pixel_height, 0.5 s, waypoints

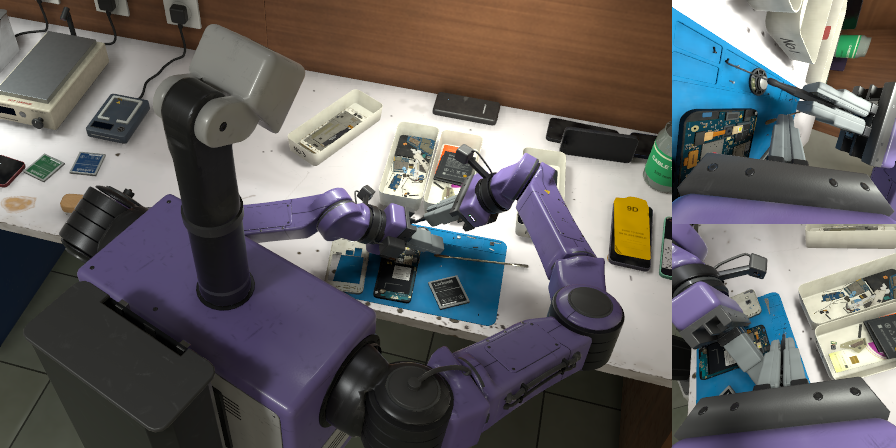R 179 1102 995, -65 71 28, 39 0 92, 7. L 180 1132 951, 88 47 7, 47 -88 -5, 0. Base. Camera 1165, 0 75 66, 100 0 0

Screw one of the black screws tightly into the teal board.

R435213066500500500493 L435243033500500500501 B500500500
